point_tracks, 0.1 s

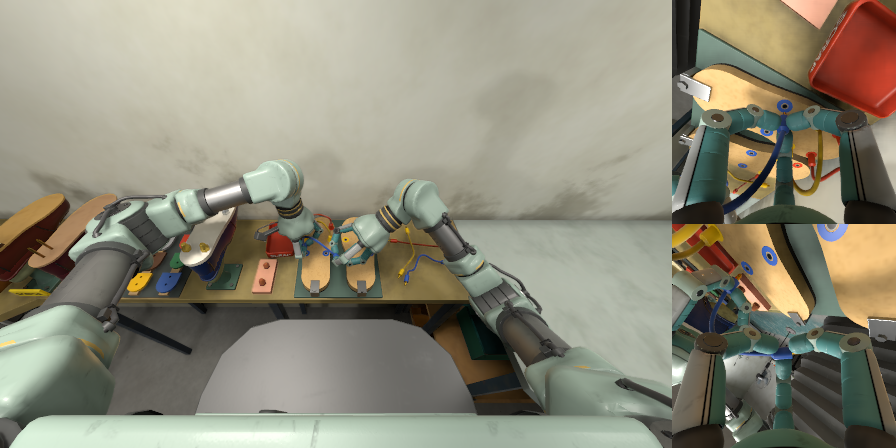R 1 87 559, -72 60 34, 45 79 -43, 14, tips 0 -15 131, 13 7 132, -13 7 131. L -85 64 632, 11 65 75, -86 -32 40, 8, tips 0 11 132, 11 -6 131, -10 -5 131. Base. Head 0 49. Camera 581, 0 -66 -75
0: (373.1, 229.7, 0.518)
1: (332.5, 252.3, 0.566)
2: (338.6, 263.8, 0.552)
3: (0.000, -0.015, 0.131)
4: (0.013, 0.007, 0.132)
5: (-0.013, 0.007, 0.131)
10: (294.2, 217.4, 0.542)
11: (300.8, 244.1, 0.637)
12: (308.6, 247.6, 0.626)
13: (0.000, 0.011, 0.132)
14: (0.011, -0.006, 0.131)
15: (-0.010, -0.005, 0.131)
base: (0.000, 0.000, 0.000)
head: (0.001, 0.849)

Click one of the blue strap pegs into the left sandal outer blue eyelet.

0: (373.0, 229.6, 0.518)
1: (333.6, 254.5, 0.564)
2: (337.3, 261.5, 0.555)
3: (0.000, -0.013, 0.130)
4: (0.007, 0.007, 0.129)
5: (-0.006, 0.004, 0.127)
10: (294.5, 217.7, 0.543)
11: (301.9, 245.0, 0.637)
12: (307.6, 247.6, 0.629)
13: (0.000, -0.003, 0.120)
14: (-0.008, 0.004, 0.115)
15: (0.009, 0.006, 0.114)
